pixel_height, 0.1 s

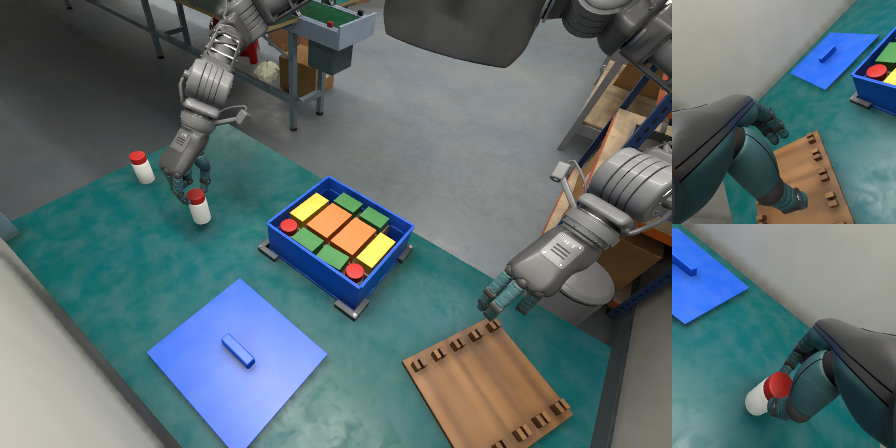R -256 525 534, 0 100 0, -55 0 -84, 17, tips 15 24 124, 16 68 125, 6 44 69, -10 41 61. L 301 452 275, 0 100 -1, 82 0 57, 70, tips 15 -4 124, 24 -89 126, 7 -89 126, -10 -40 66. Base. Camera 630, 6 74 67, 100 -8 0

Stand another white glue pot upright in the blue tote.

R196176150500496500485t501512497i501488497m500500498r500500498 L505295178t500500500i500500500m500500500r500500500
